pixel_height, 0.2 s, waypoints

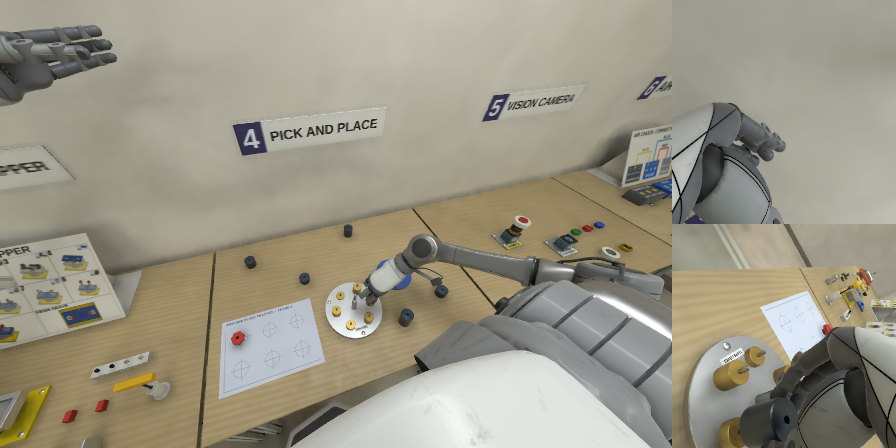R 121 670 353, -19 95 24, -83 -2 -55, 32, tips 14 25 134, 26 74 136, 6 73 135, -11 46 60. L -382 48 437, 90 -9 43, 43 -1 -90, 104, tips 9 10 133, 25 -112 135, 7 -113 135, -11 -113 131. Camera 761, 0 71 70, 100 0 0

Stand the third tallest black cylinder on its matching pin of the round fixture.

R372292083500501500486t500520495i498488497m500492497r500499501 L085041713500500500500
